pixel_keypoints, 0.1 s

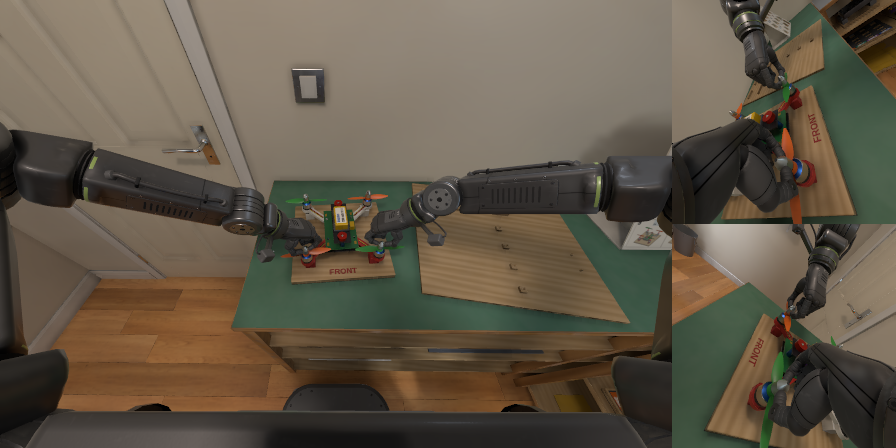R 115 53 572, 1 64 76, -98 -15 14, 4, tips 15 27 89, 15 51 91, 6 37 56, -8 34 51, -18 33 46. L -77 69 562, -2 66 75, -88 34 -32, 4, tips 14 -28 89, 15 -52 92, 6 -37 55, -8 -33 50, -18 -33 45. Base. Head 0 50. Camera 565, 0 -64 -77

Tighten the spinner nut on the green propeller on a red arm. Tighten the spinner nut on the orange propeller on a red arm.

R552483497547532497541528499t501509496i502489494m500500498r500500498l500500499 L464490499465538506472536498t502492496i502514493m500500499r500500499l500500499 B500500500
